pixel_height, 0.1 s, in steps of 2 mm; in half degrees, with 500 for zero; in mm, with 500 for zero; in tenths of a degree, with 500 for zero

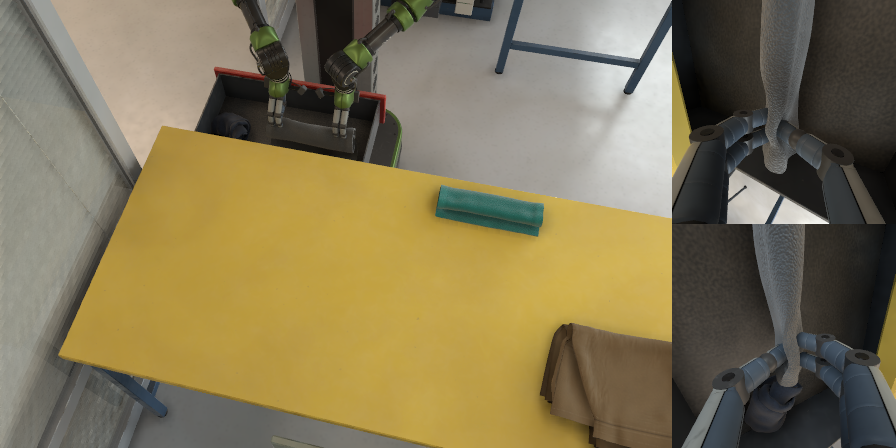R -227 1575 1212, -10 90 -43, -21 -44 -87, 5, tips 0 -2 145, 12 20 146, -12 20 146. L -35 1575 1167, -10 90 -43, 21 44 87, 2, tips 0 -1 143, 12 -20 146, -12 -20 146. Base. Camera 2328, -3 88 47, 100 3 0

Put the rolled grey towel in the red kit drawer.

R279117373506500499495t500514492i500490497m500490496 L341128373506500499498t500489493i500511496m500510497 B500500500
